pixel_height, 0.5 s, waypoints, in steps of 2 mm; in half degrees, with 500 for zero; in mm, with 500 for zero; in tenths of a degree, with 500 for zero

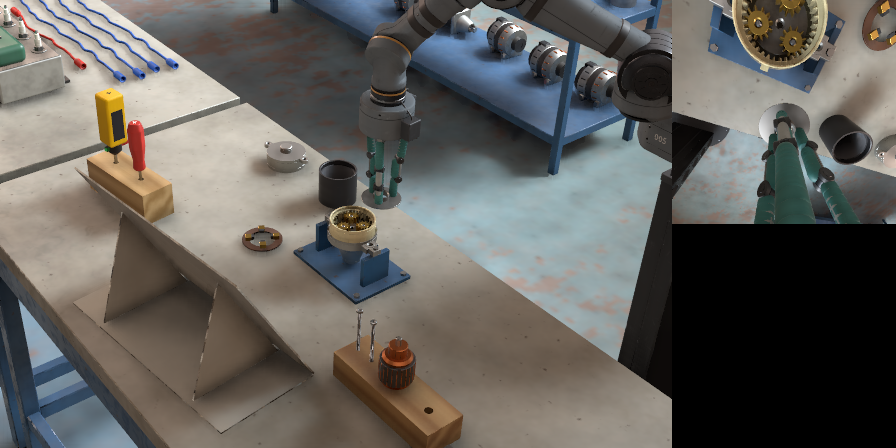R 112 1059 1632, -1 100 0, -97 -1 -23, 29. Base. Camera 1953, 1 57 82, 100 -2 0

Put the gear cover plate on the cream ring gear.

R364182479500500499490
